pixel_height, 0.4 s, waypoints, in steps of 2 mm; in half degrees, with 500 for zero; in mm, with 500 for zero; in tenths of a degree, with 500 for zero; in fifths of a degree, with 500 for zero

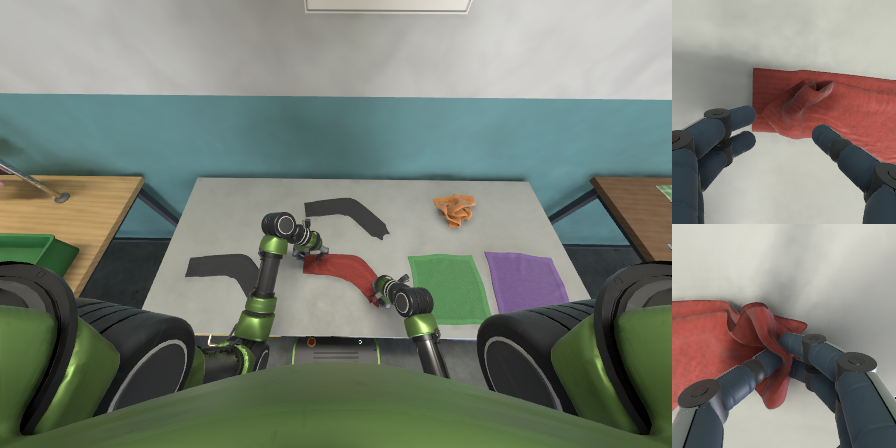R 160 830 174, 0 100 0, 58 0 -81, 0, tips 0 -9 144, 12 5 147, -12 6 147. L -90 769 310, 0 100 0, 100 0 -1, 45, tips 0 31 145, 12 -30 147, -12 -30 147. Base. Head 0 60. Camera 1651, 0 87 50, 100 0 0

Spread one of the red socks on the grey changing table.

R378291427t500531480i500474484m500473484 L310254441500500500499t500499500i500500500m500499500 B500500500
